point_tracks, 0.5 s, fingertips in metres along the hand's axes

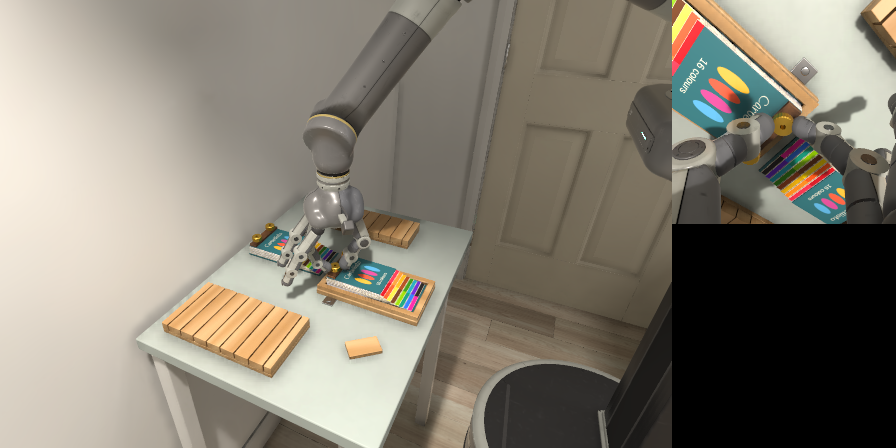R -3 76 880, 1 85 53, -98 13 -18, 15, tips 0 -21 175, 30 101 174, 0 17 178, -30 103 173. Base. Camera 599, -1 -85 -53
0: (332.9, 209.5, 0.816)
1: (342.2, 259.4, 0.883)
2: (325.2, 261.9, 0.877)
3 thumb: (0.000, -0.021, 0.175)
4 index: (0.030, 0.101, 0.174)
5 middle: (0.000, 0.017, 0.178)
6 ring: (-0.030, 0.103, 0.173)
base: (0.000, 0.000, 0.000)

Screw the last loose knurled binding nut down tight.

0: (333.4, 209.1, 0.817)
1: (337.4, 262.5, 0.874)
2: (331.3, 257.7, 0.888)
3 thumb: (0.000, -0.013, 0.173)
4 index: (0.030, 0.099, 0.175)
5 middle: (0.000, 0.006, 0.173)
6 ring: (-0.030, 0.099, 0.175)
